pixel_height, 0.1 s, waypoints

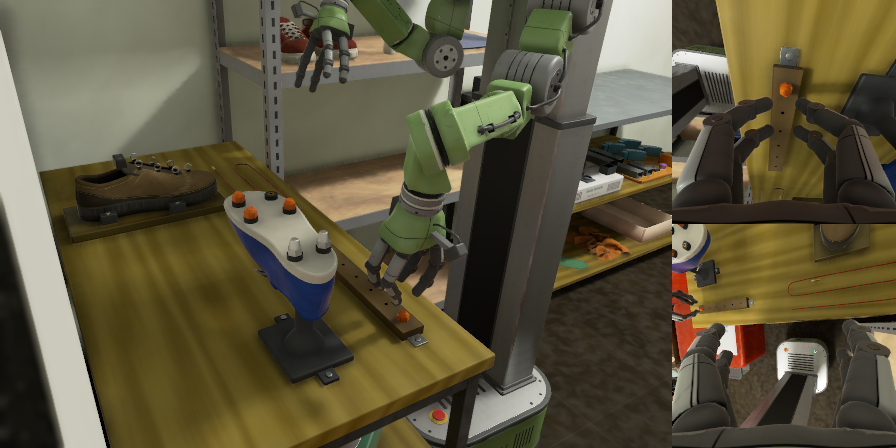R -29 270 1167, -18 87 -45, -44 34 83, 126, tips 18 -74 147, 18 74 147, -18 74 147, -18 -74 147. L 107 469 691, -10 99 14, -82 0 -57, 24, tips 19 20 147, 18 -20 146, -18 -20 146, -18 20 146. Base. Camera 538, 1 47 88, 100 -2 0

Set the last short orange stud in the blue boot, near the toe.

R319079268500500500500 L398286065500501500495t500497499i500504499m500504499r500497499 B500500499
